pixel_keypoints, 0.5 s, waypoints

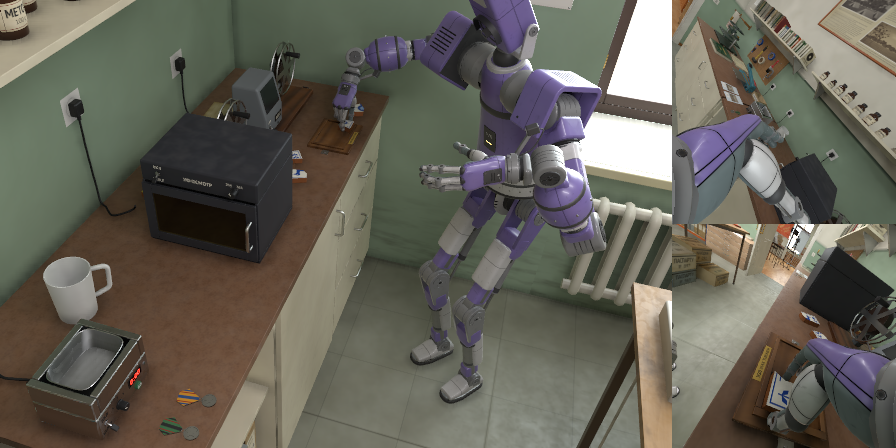R 37 -349 2286, 1 79 61, -43 55 -71, 34, tips 14 12 124, 14 78 125, 6 45 64, -11 43 58. L 231 -143 1429, -70 -33 63, 69 -52 50, 96, tips 15 12 123, 21 -106 124, 4 -106 125, -13 -107 122. Base. Camera 1205, 4 -77 -63

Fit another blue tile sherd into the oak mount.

R510289491513333490507341493t501501500i500501500m500498511r501498507 L650424500620383500588420500 B500500500
